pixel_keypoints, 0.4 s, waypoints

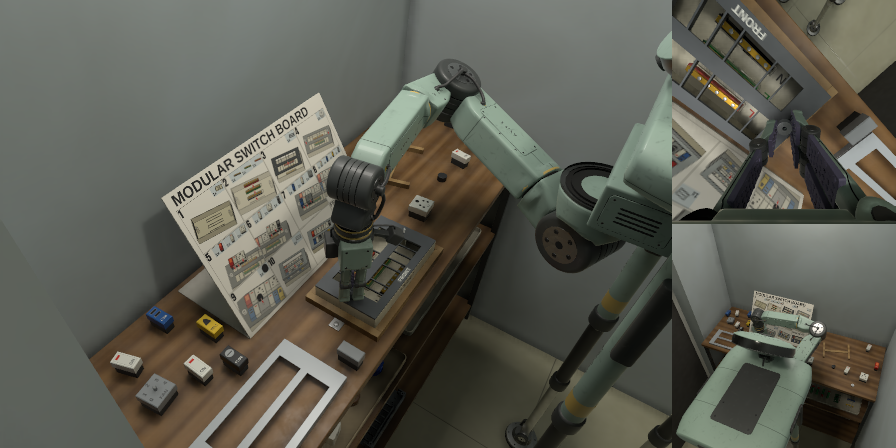R 26 116 893, -1 72 69, 14 69 -71, 17. Base. Camera 1566, 1 -73 -69

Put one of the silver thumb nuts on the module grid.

R516525499519586494509600505
